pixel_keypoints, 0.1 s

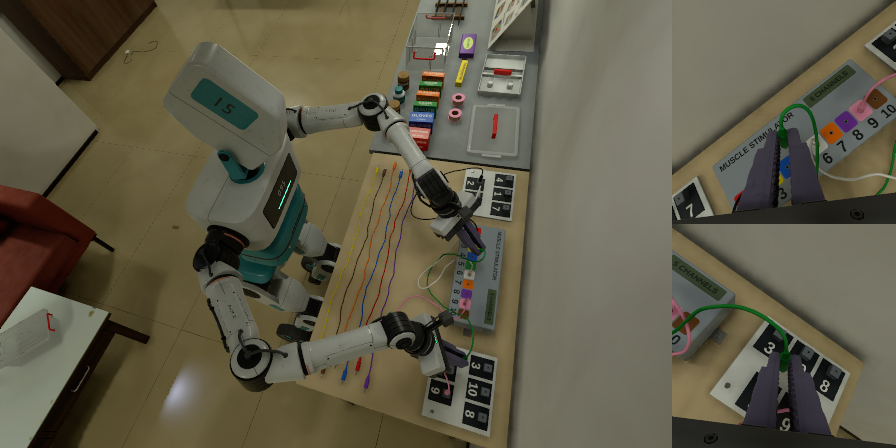R 309 335 905, 70 44 56, 8 73 -68, 11. L 393 67 1011, 61 63 48, -67 74 -10, 11. Base. Camera 1129, -17 -51 -85

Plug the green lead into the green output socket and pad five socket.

R588689540618699524620711534 L616507545637551531641542532 B500500500
